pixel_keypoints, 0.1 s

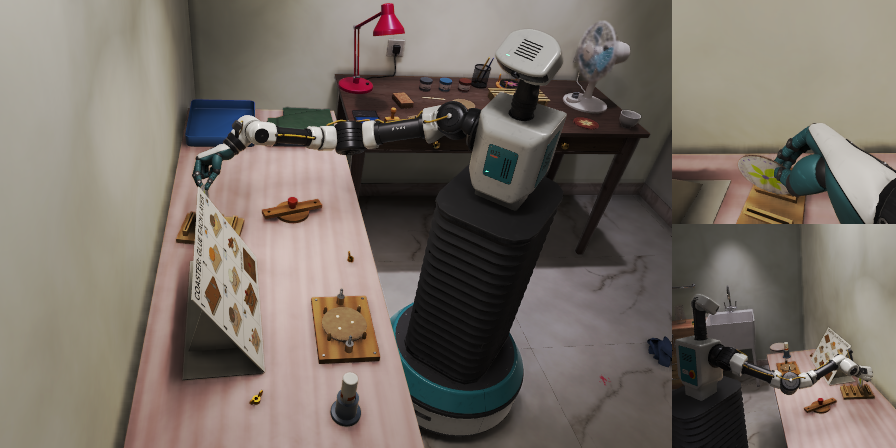R -388 -113 1638, -12 98 -14, -99 -12 0, 0, tips 16 41 123, 23 53 125, 7 53 125, -10 40 59, -21 40 54. Base. Camera 1079, 8 -79 -61

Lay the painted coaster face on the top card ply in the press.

R378371484376430484370429485t506539475i496479489m498480487r500501499l500500499 B500500500
